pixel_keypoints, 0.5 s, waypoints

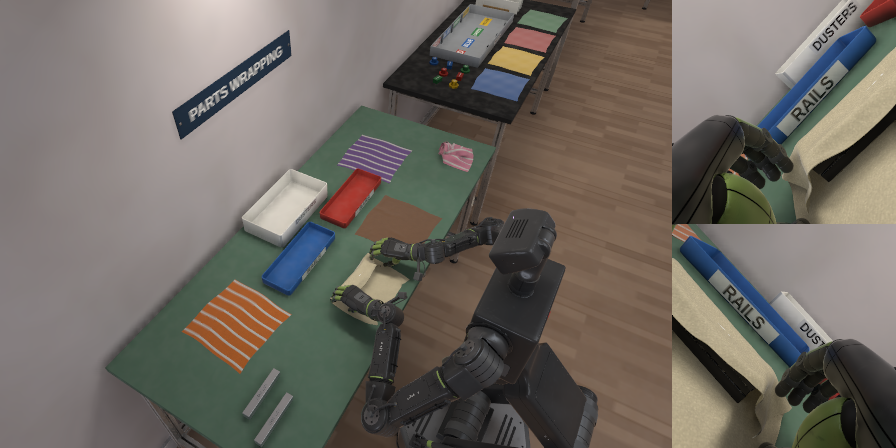R 159 134 1764, -42 40 82, -85 -50 -18, 42, tips 15 18 124, 21 75 125, 4 75 125, -13 76 122, -28 77 109. L 33 267 1639, -42 41 81, 60 80 -9, 42, tips 15 -18 125, 21 -75 125, 5 -75 125, -13 -75 122, -27 -78 109. Base. Camera 1407, -1 -69 -73

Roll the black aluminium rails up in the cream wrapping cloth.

R566528487562555488543550485t500500500i501501501m500500500r500500500l500500500 L529600477522635473513606486t500500500i500499500m500500500r500500500l500500500 B500500500
